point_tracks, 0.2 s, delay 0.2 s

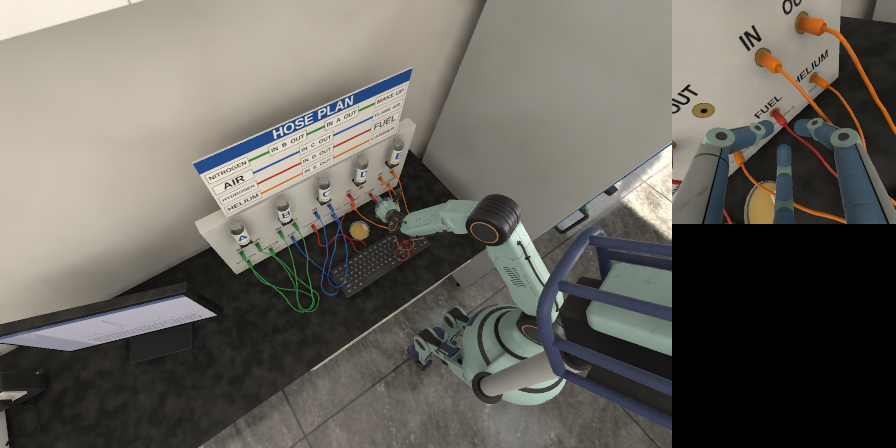R 189 -97 1294, -18 -44 88, 62 64 45, 28, tips 0 -22 146, 19 11 147, -19 11 147. Base. Camera 1216, 1 -46 -89
0: (388.7, 211.6, 1.188)
1: (376.2, 196.3, 1.283)
2: (382.4, 203.9, 1.304)
3: (0.000, -0.022, 0.146)
4: (0.019, 0.011, 0.147)
5: (-0.019, 0.011, 0.147)
base: (0.000, 0.000, 0.000)

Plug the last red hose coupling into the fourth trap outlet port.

0: (390.6, 212.9, 1.172)
1: (379.4, 196.8, 1.268)
2: (385.3, 204.9, 1.289)
3: (0.000, -0.021, 0.147)
